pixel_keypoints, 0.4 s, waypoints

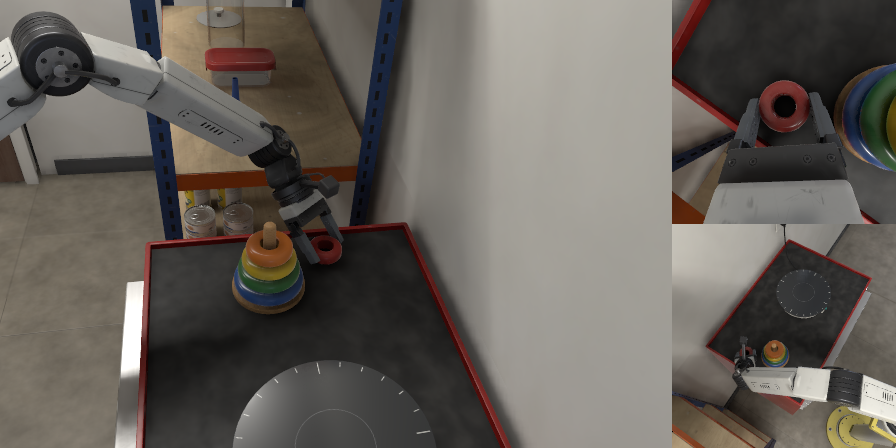R -19 38 938, 47 86 20, -60 48 -64, 55. Camera 670, 9 -75 -66

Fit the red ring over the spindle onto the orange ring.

R422361303482434348473475337
